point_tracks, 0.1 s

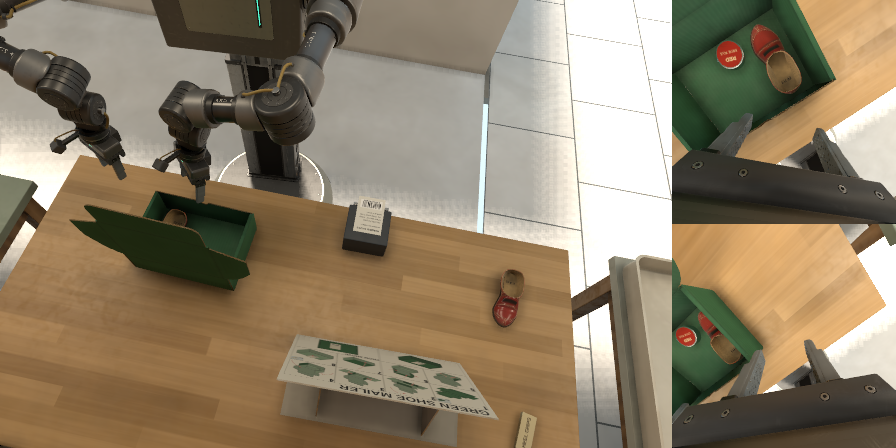R -576 -145 1142, -10 53 84, -78 -56 26, 56. L -378 -103 1164, -24 55 80, -53 -76 37, 84. Base. Camera 1144, 5 -47 -88
0: (95.6, 134.3, 1.041)
1: (121.6, 174.7, 1.132)
2: (102.5, 159.2, 1.152)
10: (190.3, 153.0, 1.068)
11: (183.4, 169.9, 1.183)
12: (199.8, 198.7, 1.145)
base: (0.000, 0.000, 0.000)

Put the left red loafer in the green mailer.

0: (96.5, 134.6, 1.041)
1: (122.4, 175.0, 1.132)
2: (103.3, 159.5, 1.152)
10: (191.0, 153.2, 1.068)
11: (184.0, 170.0, 1.183)
12: (200.4, 198.9, 1.145)
base: (0.000, 0.000, 0.057)
